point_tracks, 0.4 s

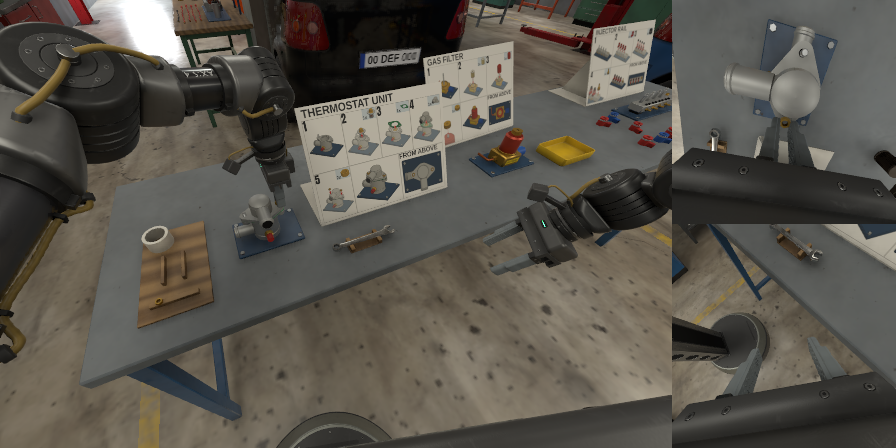R 329 63 556, -57 48 67, 15 -74 66, 64. L -138 -60 656, 0 67 74, -41 -67 62, 12. Base. Head -7 48. Camera 1431, 0 -67 -74
0: (558.5, 225.7, 0.476)
1: (498.7, 270.7, 0.529)
2: (488.9, 237.6, 0.584)
10: (269.8, 156.2, 0.567)
11: (276.9, 194.3, 0.666)
12: (280.6, 202.4, 0.646)
base: (0.000, 0.000, 0.000)
head: (-0.123, 0.838)

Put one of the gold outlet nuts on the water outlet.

0: (558.2, 225.6, 0.477)
1: (498.5, 270.6, 0.529)
2: (488.7, 237.5, 0.585)
10: (270.5, 158.2, 0.571)
11: (277.6, 196.2, 0.668)
12: (280.9, 203.5, 0.651)
head: (-0.124, 0.835)
